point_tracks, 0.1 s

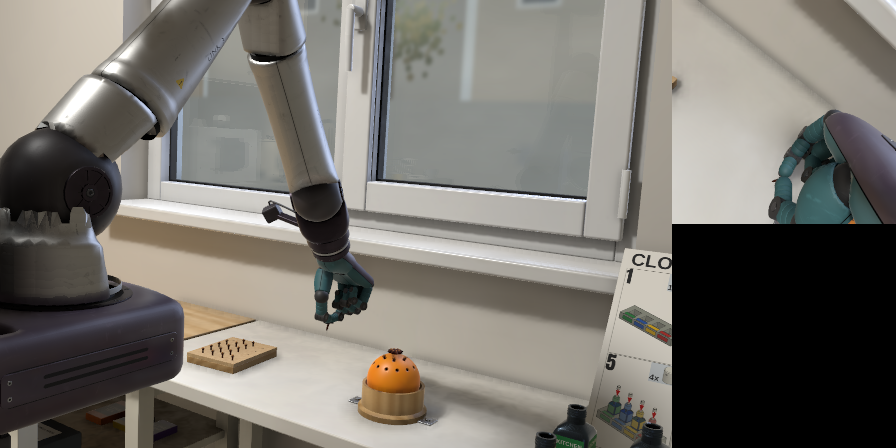R -9 165 1172, -15 99 5, 55 5 83, 0, tips 17 37 106, 19 52 108, 6 44 64, -10 42 57, -22 42 52. Base. Camera 410, 5 -99 -12
0: (340.9, 251.9, 1.166)
1: (326.2, 325.7, 1.163)
2: (333.2, 324.8, 1.180)
3: (0.017, 0.037, 0.106)
4: (0.019, 0.052, 0.108)
5: (0.006, 0.044, 0.064)
6: (-0.010, 0.042, 0.057)
7: (-0.022, 0.042, 0.052)
base: (0.000, 0.000, 0.000)

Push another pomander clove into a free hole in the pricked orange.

0: (375.3, 251.0, 1.139)
1: (356.3, 325.5, 1.137)
2: (362.0, 324.6, 1.154)
3: (0.018, 0.041, 0.104)
4: (0.020, 0.049, 0.106)
5: (0.006, 0.045, 0.064)
6: (-0.011, 0.042, 0.057)
7: (-0.021, 0.042, 0.052)
